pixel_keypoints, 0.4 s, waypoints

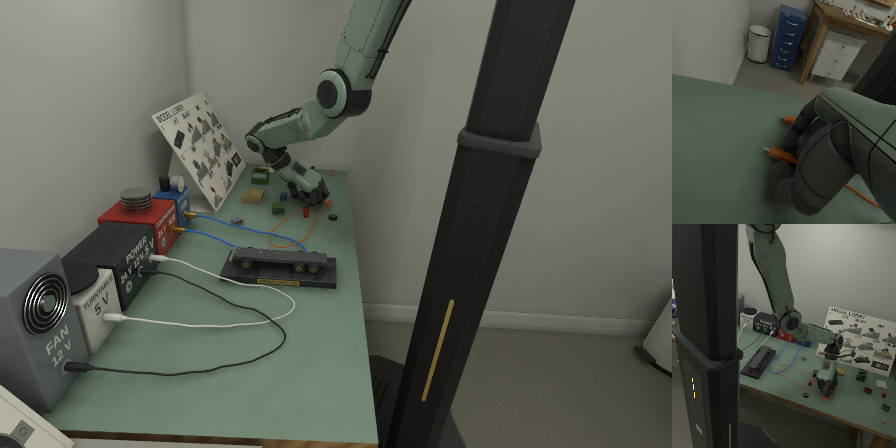R -87 -72 1222, 2 69 72, 95 21 -23, 12, tips 22 34 129, 24 78 130, 8 52 89, -13 49 80. Base. Camera 1263, 9 -88 -46

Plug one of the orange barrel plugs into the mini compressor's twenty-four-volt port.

R470424501469466500475468502t500500500i500500500r500500500
